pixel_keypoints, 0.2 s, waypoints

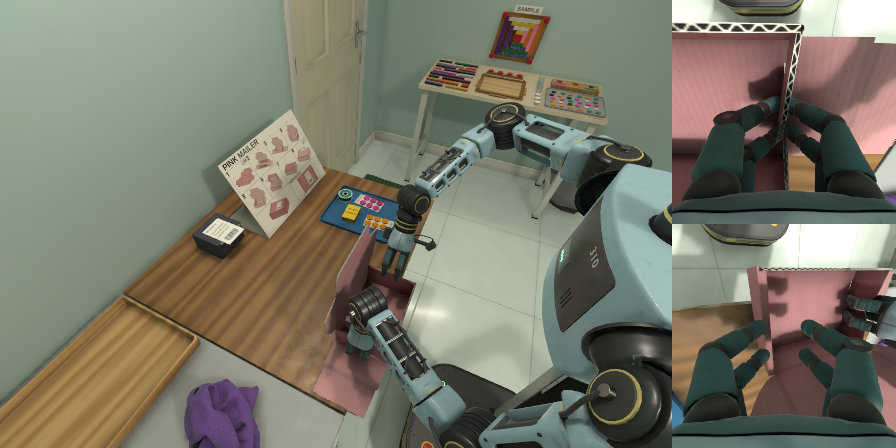R 164 135 940, -18 90 40, -40 31 -86, 34, tips 18 -25 131, 19 25 131, -19 25 131, -19 -25 131. L 68 330 871, -1 69 72, -44 65 -62, 0, tips 19 4 130, 19 -8 130, -19 -4 130, -19 8 130. Base. Camera 1636, 0 -69 -72

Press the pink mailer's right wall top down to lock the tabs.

R568508525556565488553569492t500500500i500499500m500500500r500499500 L527652503523688502526678502t501477485i499536471m500536471r500463471 B500500500
